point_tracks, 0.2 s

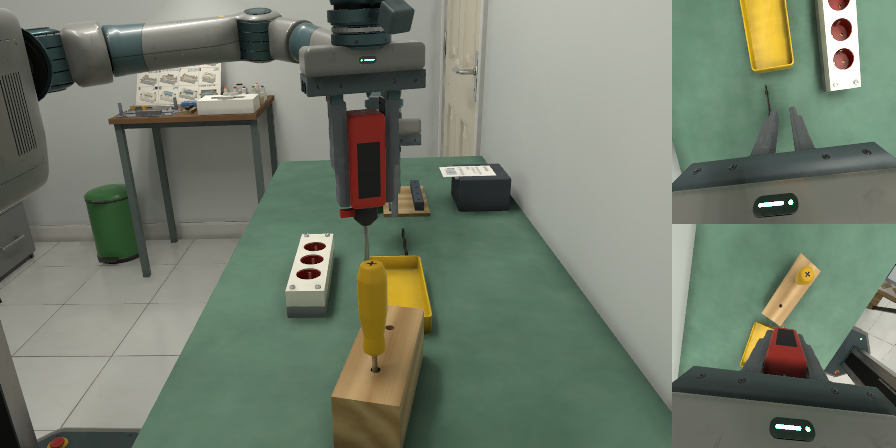R 34 -37 653, 4 93 37, -98 12 -18, 42. L 92 -25 1034, 3 99 14, -100 2 7, 22. Base. Camera 443, -4 -93 -37
0: (361.5, 87.0, 0.608)
1: (389.6, 188.4, 0.659)
2: (338.5, 194.1, 0.648)
10: (383.6, 144.1, 1.017)
11: (373.2, 209.7, 1.035)
12: (395.8, 209.3, 1.032)
base: (0.000, 0.000, 0.000)

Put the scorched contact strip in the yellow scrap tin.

0: (370.5, 92.9, 0.594)
1: (395.1, 198.1, 0.639)
2: (350.0, 200.1, 0.639)
10: (398.1, 143.3, 0.996)
11: (387.3, 208.0, 1.034)
12: (410.0, 207.5, 1.031)
